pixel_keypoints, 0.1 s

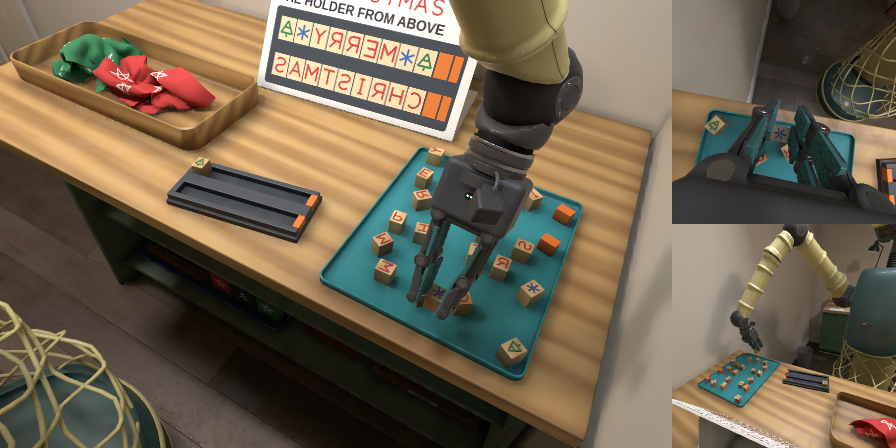R 114 73 526, -29 88 37, -81 -44 39, 23. Base. Camera 523, 1 -69 -73

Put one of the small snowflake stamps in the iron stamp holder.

R592398542578556536548541522 B500500500
